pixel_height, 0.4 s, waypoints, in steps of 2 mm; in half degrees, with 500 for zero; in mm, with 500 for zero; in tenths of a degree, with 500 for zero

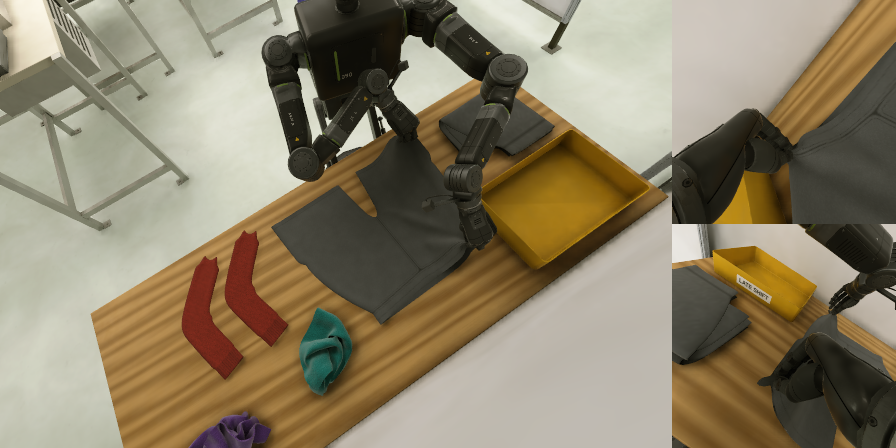R 129 857 697, 18 97 15, 65 -1 -76, 2, tips 14 34 125, 21 49 125, 4 52 126, -13 47 122, -27 49 109. L 263 896 323, 12 99 4, -35 0 94, 0, tips 14 -41 124, 20 -52 126, 4 -50 125, -12 -47 122, -28 -49 109. Base. Camera 1786, -12 91 40, 99 14 0

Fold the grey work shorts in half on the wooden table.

R401132477508500492498t504533484i498481491m501490495r500500500l500501500 L464242455502500494500t505468484i499520491m500507496r500500500l500500500 B500500500
